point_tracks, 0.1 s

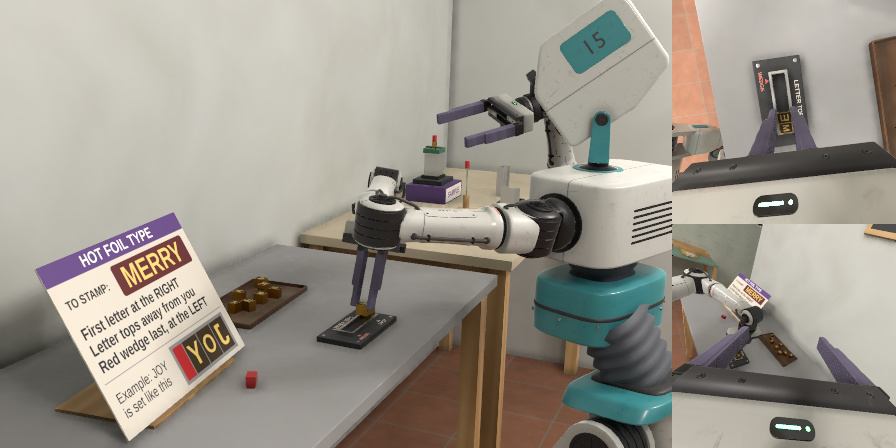R 273 -215 1949, -93 28 -24, -35 -47 81, 128. L 58 166 1815, -18 98 1, -89 -17 42, 25. Base. Camera 644, 1 -97 -23
0: (501.4, 115.4, 1.977)
1: (470.2, 141.1, 1.888)
2: (440.2, 116.5, 2.009)
10: (372.5, 245.7, 1.814)
11: (352.6, 299.1, 1.825)
12: (371.9, 303.5, 1.806)
base: (0.000, 0.000, 0.000)

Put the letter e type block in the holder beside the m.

0: (501.4, 115.4, 1.977)
1: (470.3, 141.1, 1.888)
2: (440.3, 116.5, 2.009)
10: (372.5, 249.8, 1.816)
11: (354.7, 303.6, 1.825)
12: (369.7, 307.1, 1.810)
